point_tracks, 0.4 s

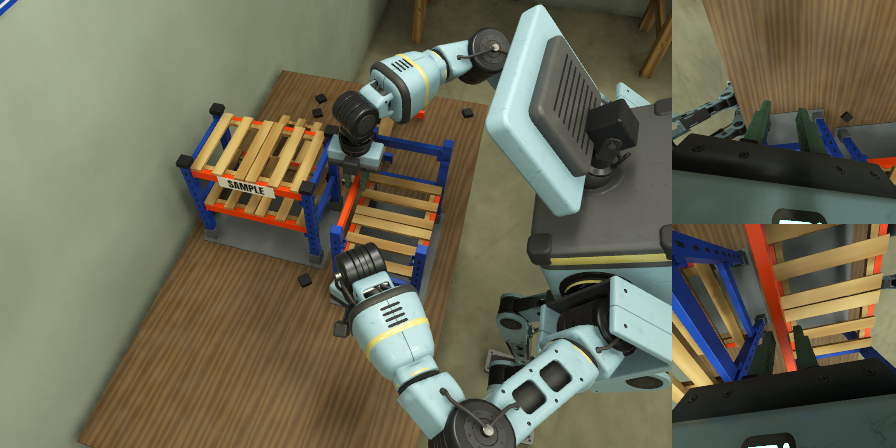R 45 -92 1189, 4 58 81, 96 21 -20, 25. L 50 193 1043, 4 58 82, -79 -48 38, 35. Base. Camera 1198, -4 -57 -82
0: (354.7, 145.2, 1.091)
1: (345.4, 180.4, 1.193)
2: (364.6, 184.4, 1.184)
10: (359.8, 291.6, 0.945)
11: (349.0, 312.6, 1.053)
12: (371.2, 327.6, 1.032)
base: (0.000, 0.000, 0.000)

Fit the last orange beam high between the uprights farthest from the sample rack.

0: (354.9, 138.9, 1.075)
1: (345.4, 175.0, 1.177)
2: (364.9, 179.0, 1.169)
